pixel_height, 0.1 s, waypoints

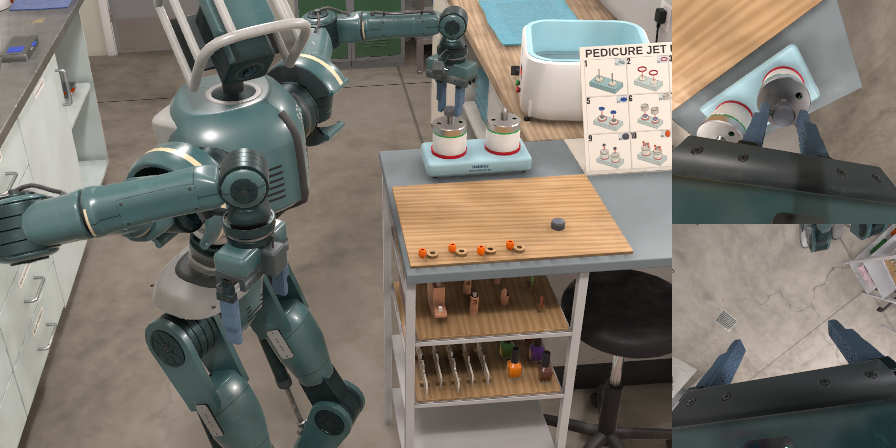R -137 749 979, 0 100 0, 46 0 89, 110. L 234 883 1905, -1 100 0, -76 -1 65, 36. Base. Camera 1040, -2 53 85, 100 4 0

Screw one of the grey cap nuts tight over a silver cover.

R257309291 L449107157500419500500 B500500500
